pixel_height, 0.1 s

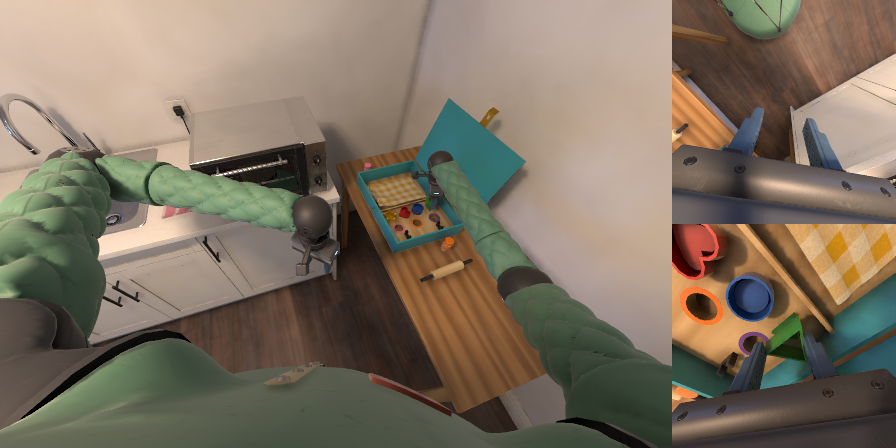R 416 798 714, 17 99 -4, 20 0 98, 46. L -50 609 317, 0 100 0, -89 0 47, 50. Base. Camera 872, 0 80 60, 100 0 0

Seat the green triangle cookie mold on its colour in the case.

R432202070500500500490 L317263263500500500500 B500500500
